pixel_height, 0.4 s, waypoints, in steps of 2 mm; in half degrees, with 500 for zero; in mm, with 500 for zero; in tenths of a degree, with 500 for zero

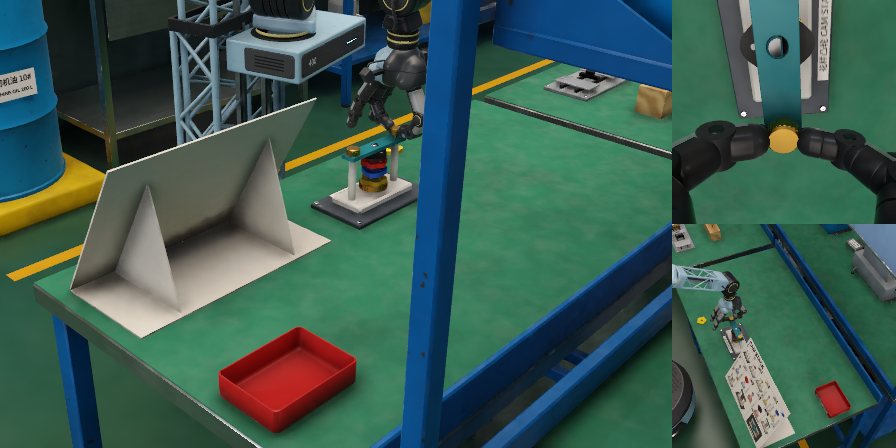R 131 661 1619, -1 100 3, -65 -3 76, 19, tips 0 -23 157, 30 98 175, 0 20 160, -30 98 175. Base. Camera 1640, 1 47 88, 100 -2 0

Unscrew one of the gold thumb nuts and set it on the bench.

R397130490500501500486t500508496i500500500m500488494r500500500
